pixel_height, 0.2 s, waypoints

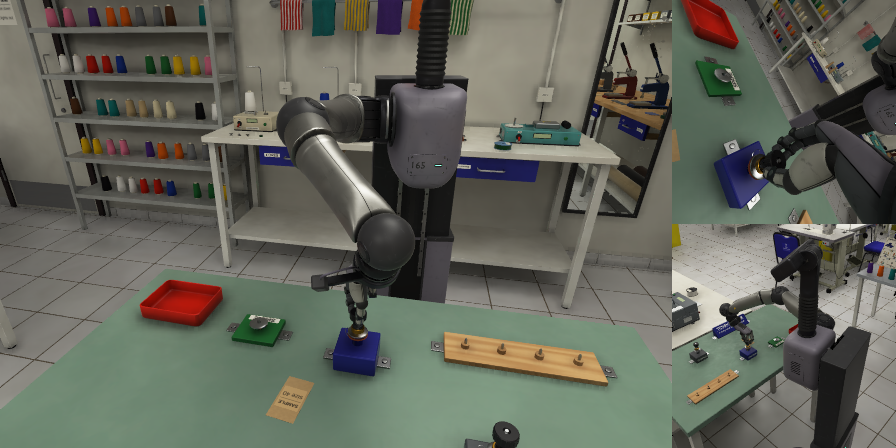R 36 404 540, 1 100 0, -14 0 99, 18, tips 14 23 104, 21 53 105, 5 54 105, -9 35 48. Base. Camera 501, 0 42 91, 100 0 0

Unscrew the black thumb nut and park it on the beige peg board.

R357312097500425501485t502526490i497486495m500487494r500501499 B500500500
